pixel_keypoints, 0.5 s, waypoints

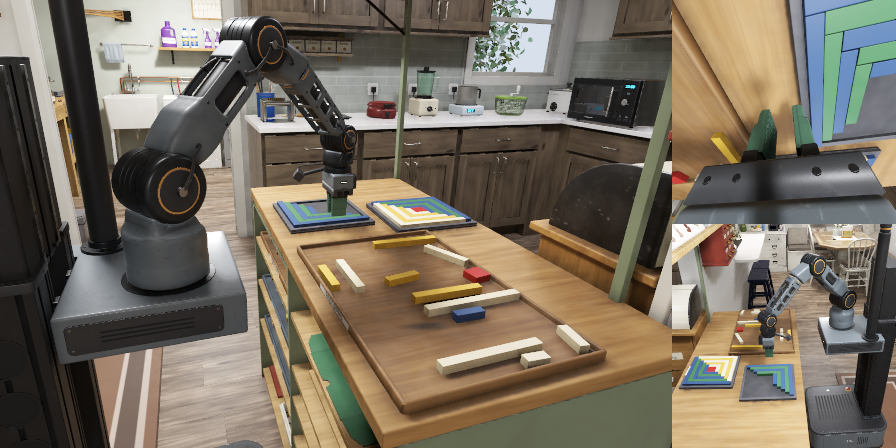R 1 -39 1149, -3 94 35, -32 -34 88, 23. Base. Camera 435, 2 -94 -35

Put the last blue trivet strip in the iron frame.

R544436348545518351538508356 B500500500
